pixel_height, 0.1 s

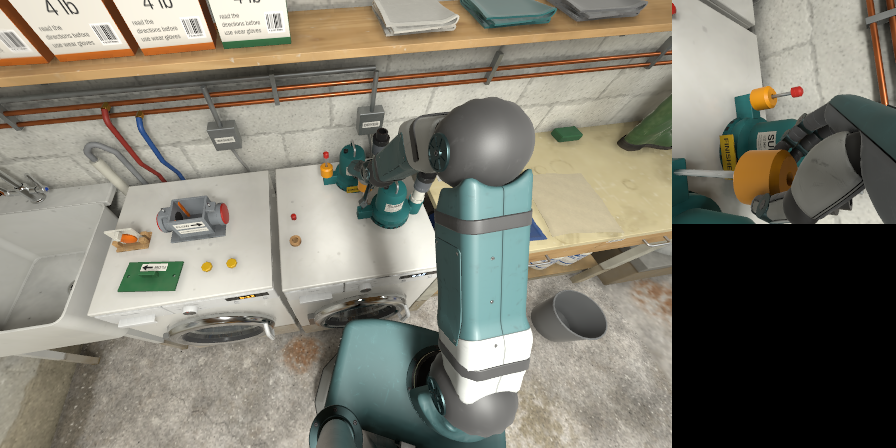R 95 664 585, 34 89 31, -67 0 74, 43, tips 15 17 124, 21 75 125, 4 74 125. Base. Head 15 58. Camera 879, 0 85 53, 100 0 0

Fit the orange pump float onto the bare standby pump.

R363181206501499499485t501520496i500486497m500493498 B500500500 E499500
